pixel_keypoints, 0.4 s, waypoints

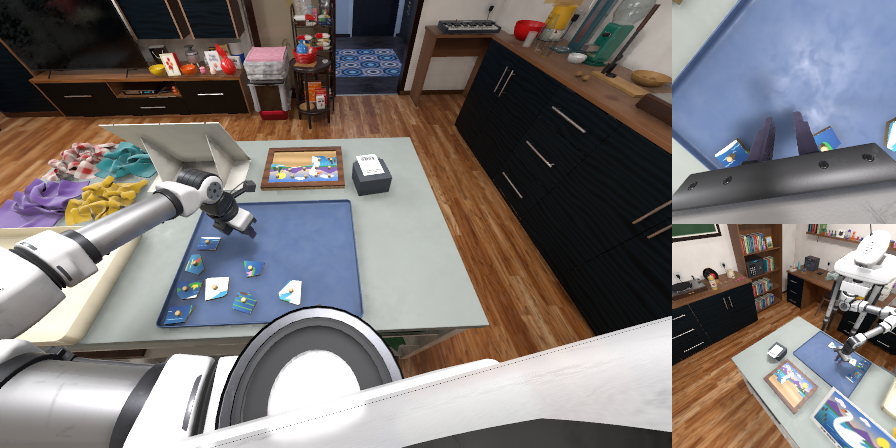R -261 23 659, 7 45 89, 90 36 -25, 26. Base. Camera 611, 0 -60 -80

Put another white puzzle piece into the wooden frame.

R362543375379557396393554420 B500500500
